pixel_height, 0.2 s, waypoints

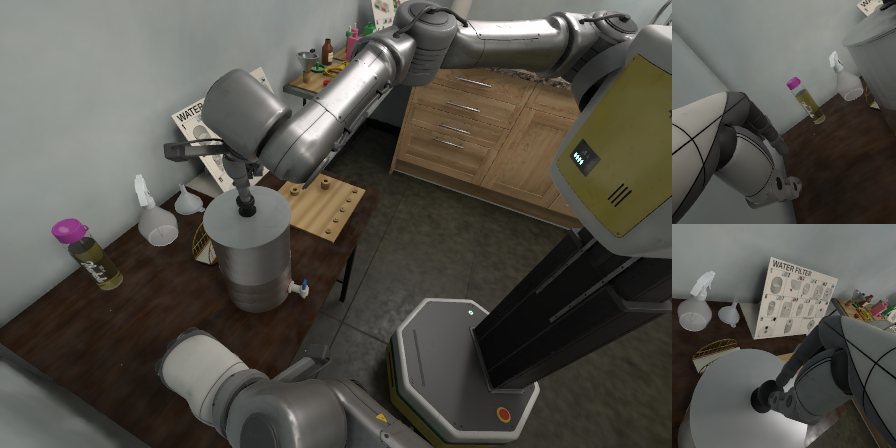R -134 386 424, 0 100 -1, -29 1 96, 1, tips 17 38 134, 17 63 135, 7 47 74, -11 44 66. L -157 487 152, -32 93 19, 80 38 -46, 16, tips 15 -28 134, 16 -74 135, 7 -46 80, -11 -44 71. Base. Camera 710, 6 73 68, 100 -9 0

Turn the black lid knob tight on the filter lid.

R243190325500500500499t500500500i499500500m500500499r500501502 L199364223500500500501t500501500i500500500m500500500r500501499 B500500500
